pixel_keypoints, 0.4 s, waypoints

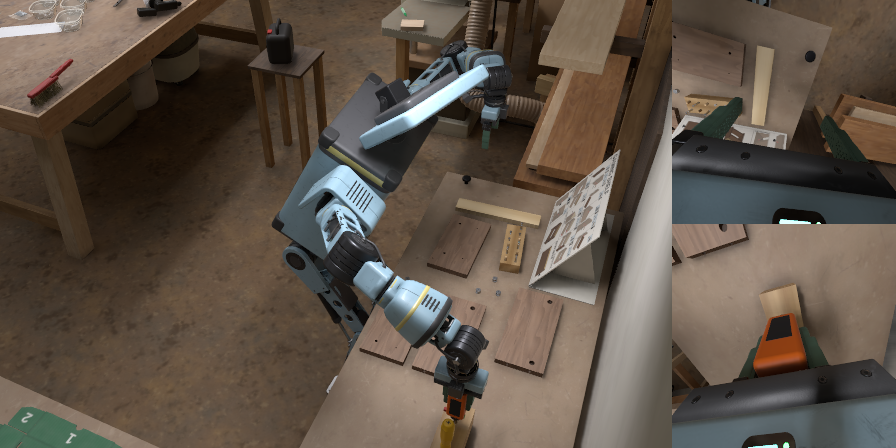R 285 412 1548, 6 73 68, 90 26 -35, 42. L 497 -288 2136, 6 74 67, 41 -63 66, 110. Base. Camera 2312, -5 -73 -68

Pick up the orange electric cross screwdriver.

R625712493609751493631762495 L656318500657350500647382500 B500500500
